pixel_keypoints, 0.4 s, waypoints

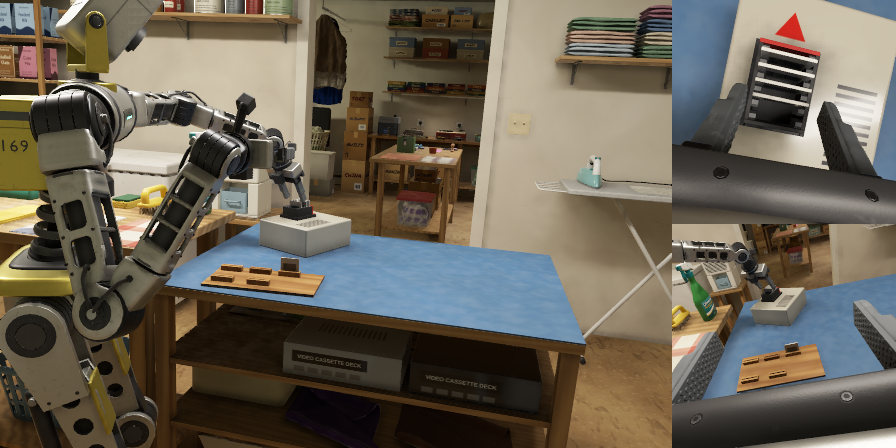R -143 -135 1081, 19 -14 97, 98 8 -18, 110. L -133 -90 1863, 27 76 59, 79 17 -58, 60. Base. Camera 1280, 5 -97 -22

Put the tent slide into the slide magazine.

R400393500 L446411453467461457446456455 B500500500
